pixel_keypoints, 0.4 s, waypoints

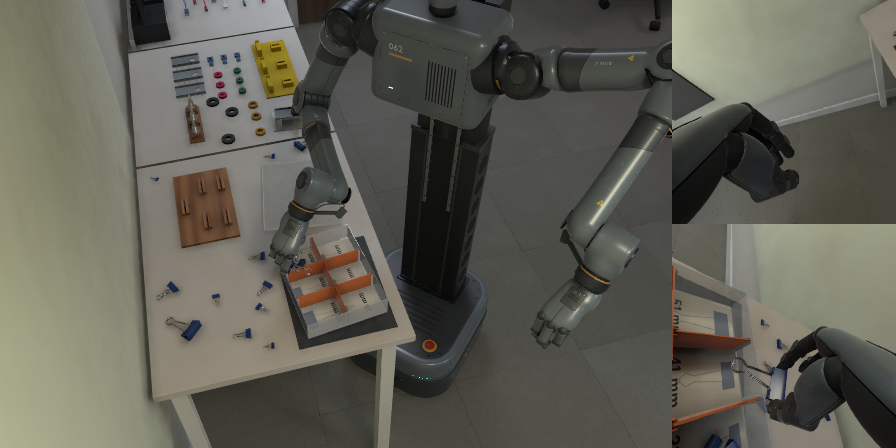R -126 96 1645, -23 59 78, -40 67 -63, 18, tips 16 25 123, 26 75 125, 6 45 64, -14 43 57. L 421 214 1303, 2 66 75, 75 -51 43, 15, tips 17 -31 123, 25 -63 125, 6 -63 125, -13 -41 67. Base. Camera 1383, -3 -67 -74

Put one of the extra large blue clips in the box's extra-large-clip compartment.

R477527497470560496466569503t502509498i499492499m500500500r500500500 L723607500716651501703668499t500500500i500500500m500500500r500500500 B500500500
